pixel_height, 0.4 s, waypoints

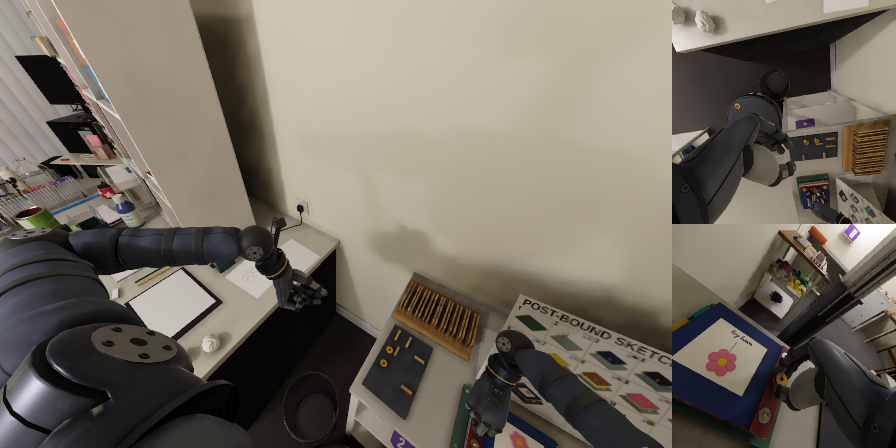R 369 745 121, 2 100 -1, -58 0 -82, 14, tips 14 33 124, 23 62 125, 6 62 125, -10 42 56, -22 42 51. L -42 505 324, 87 49 -10, 48 -87 -6, 17, tips 15 -31 125, 24 -62 126, 6 -63 125, -10 -40 66, -21 -39 60. Base. Camera 809, 0 64 77, 100 0 0

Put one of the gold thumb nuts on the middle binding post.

R481419064500594500486t501510497i499494499m500494497r500500500l500500500 L318294305500500500499t501499499i500500500m500500500r500500500l500500500
